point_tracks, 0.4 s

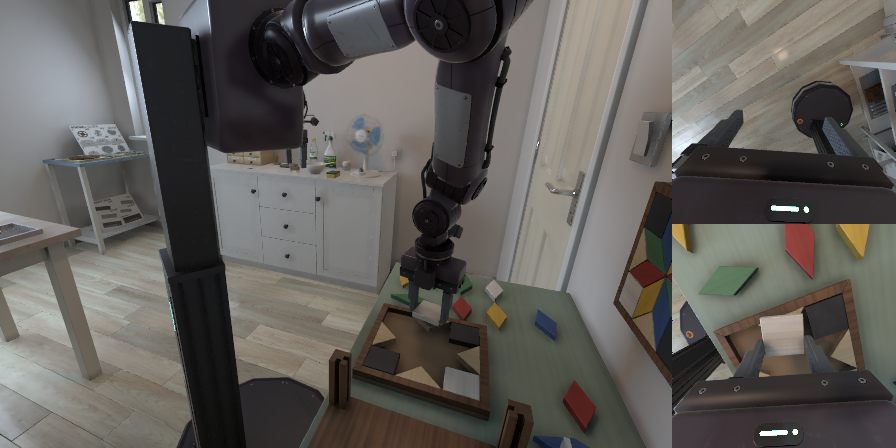R 186 172 652, 5 91 40, 79 21 -57, 53. L -149 -230 1215, -1 94 34, 54 29 -79, 110. Base. Camera 442, 1 -94 -34
0: (432.1, 256.7, 0.603)
1: (410.8, 302.5, 0.673)
2: (445.8, 315.9, 0.631)
10: (293.9, 127.9, 1.175)
11: (303.1, 163.8, 1.164)
12: (287.5, 159.0, 1.267)
base: (0.000, 0.000, 0.000)

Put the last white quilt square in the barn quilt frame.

0: (403.1, 255.5, 0.619)
1: (383.7, 302.5, 0.681)
2: (416.3, 310.2, 0.656)
10: (293.8, 127.9, 1.175)
11: (303.2, 163.8, 1.164)
12: (287.5, 159.0, 1.267)
